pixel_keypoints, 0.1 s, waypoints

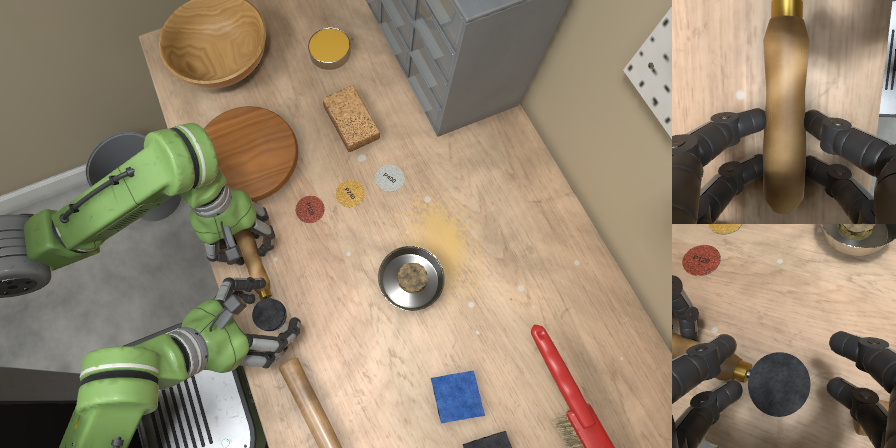R -99 131 760, 54 -17 83, 66 69 -29, 63, tips 18 -40 146, 18 39 147, -18 40 147, -18 -40 146. L -148 37 851, 18 47 87, -92 38 -1, 22, tips 18 19 146, 18 -19 146, -18 -18 146, -18 20 145. Camera 823, -7 -32 -94

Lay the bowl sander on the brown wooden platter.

R370688468413608472451675470t500498500i500503500m500502500r500498500 L382475491403533492418523492t500475488i500536480m500535481r500466484
